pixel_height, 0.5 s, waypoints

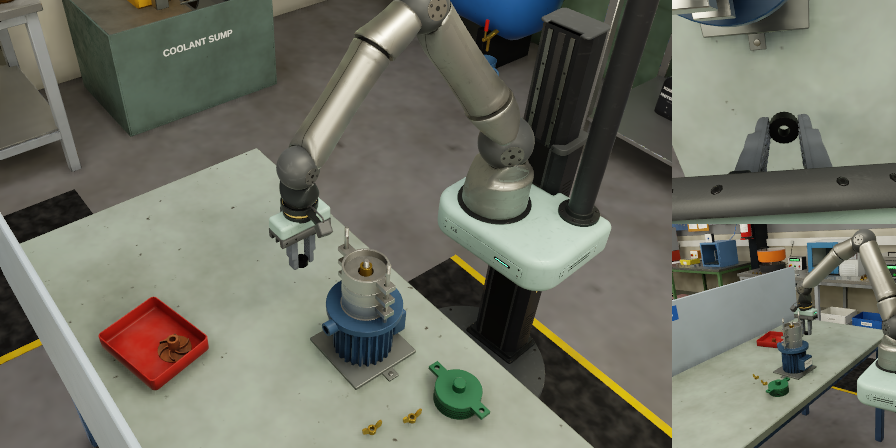R -63 981 1005, 0 100 0, -80 0 -60, 26. Base. Camera 1117, 0 66 75, 100 -1 0

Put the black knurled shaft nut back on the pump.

R311213269500459500474 B500500500
